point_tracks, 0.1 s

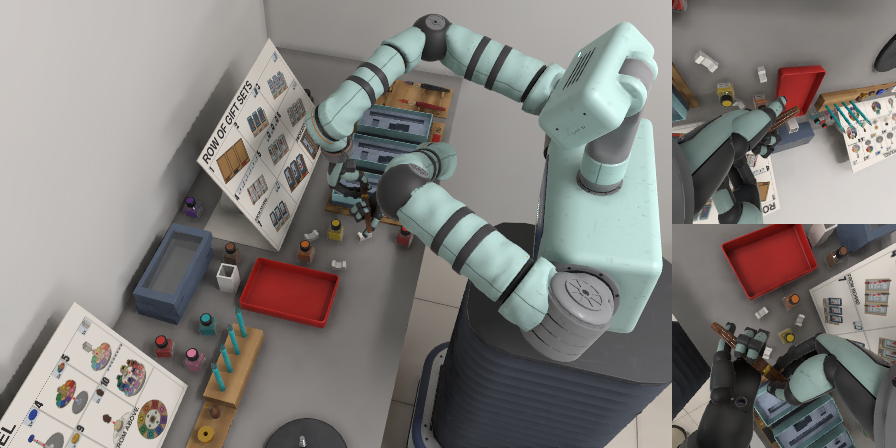R 57 -73 1271, 75 37 55, -66 42 62, 9, tips 13 28 104, 20 49 105, 5 49 104. L 29 -25 1215, -82 25 -52, 35 -50 -79, 0, tips 53 -81 67, 19 -42 58, 4 -42 57. Base. Camera 1142, 0 -61 -79
0: (318.1, 164.3, 1.205)
1: (366.7, 185.1, 1.262)
2: (357.3, 191.3, 1.280)
3: (0.013, 0.028, 0.104)
4: (0.020, 0.049, 0.105)
5: (0.005, 0.049, 0.104)
10: (395.3, 196.9, 1.278)
11: (351.5, 208.0, 1.207)
12: (347.8, 213.1, 1.223)
13: (0.053, -0.081, 0.067)
14: (0.019, -0.042, 0.058)
15: (0.004, -0.042, 0.057)
base: (0.000, 0.000, 0.000)

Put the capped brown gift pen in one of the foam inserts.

0: (317.7, 160.5, 1.210)
1: (364.7, 182.3, 1.269)
2: (358.2, 186.6, 1.282)
3: (0.014, 0.044, 0.098)
4: (0.018, 0.039, 0.102)
5: (0.004, 0.042, 0.101)
10: (396.1, 201.3, 1.272)
11: (352.1, 212.6, 1.202)
12: (348.4, 217.8, 1.218)
13: (0.052, -0.081, 0.067)
14: (0.019, -0.043, 0.058)
15: (0.004, -0.042, 0.058)
